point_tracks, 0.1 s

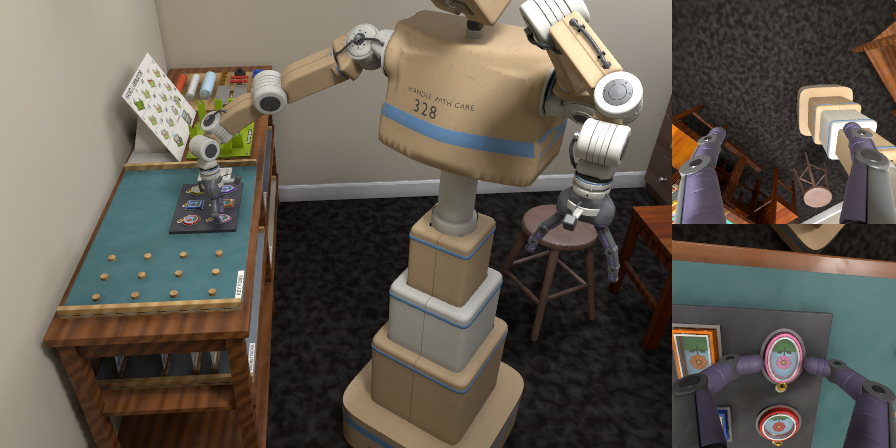R -351 -15 1834, 10 85 52, 7 52 -85, 39, tips 0 -28 129, 0 28 131. L 423 64 1084, 2 82 58, -80 -33 49, 126, tips 0 75 146, 0 -74 147. Base. Camera 1070, -1 -82 -58
0: (211.6, 183.1, 1.772)
1: (220.6, 213.1, 1.859)
2: (218.7, 223.0, 1.809)
3: (0.000, -0.028, 0.129)
4: (0.000, 0.028, 0.131)
10: (585.3, 202.9, 1.014)
11: (531.2, 244.3, 1.120)
12: (612.3, 273.9, 1.048)
13: (0.000, 0.075, 0.146)
14: (0.000, -0.074, 0.147)
base: (0.000, 0.000, 0.000)

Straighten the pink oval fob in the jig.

0: (210.8, 179.8, 1.766)
1: (219.9, 210.0, 1.854)
2: (218.0, 219.9, 1.803)
3: (0.000, -0.028, 0.130)
4: (0.000, 0.027, 0.130)
